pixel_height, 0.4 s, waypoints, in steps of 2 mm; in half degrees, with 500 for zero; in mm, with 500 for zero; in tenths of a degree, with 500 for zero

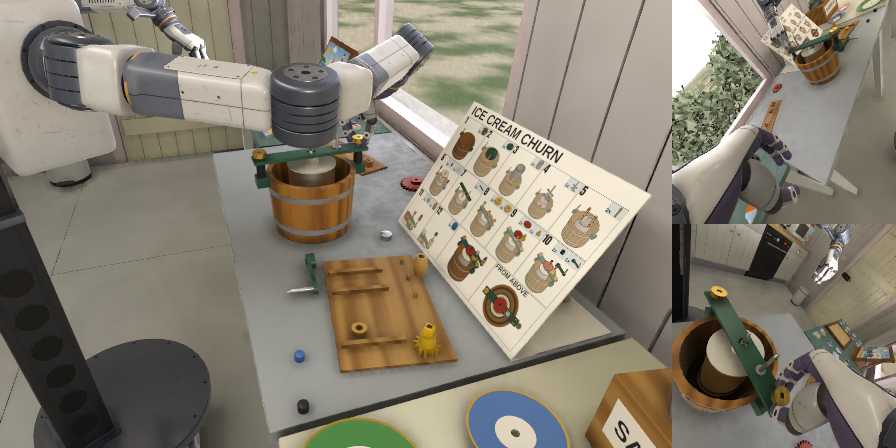R 50 370 948, 0 100 0, -73 0 68, 20, tips 15 29 124, 23 64 125, 7 64 125, -10 42 56, -22 42 51. L -411 330 1318, 0 100 0, -95 0 30, 35, tips 15 -22 125, 24 -72 126, 6 -71 125, -10 -40 66, -21 -39 60. Base. Camera 1341, 0 53 85, 100 0 0

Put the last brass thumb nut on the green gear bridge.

R358137485499576499485t501510498i499495499m500495498r500499501l500500500 L191075506500500500499t500500500i500500500r500500500l501500499
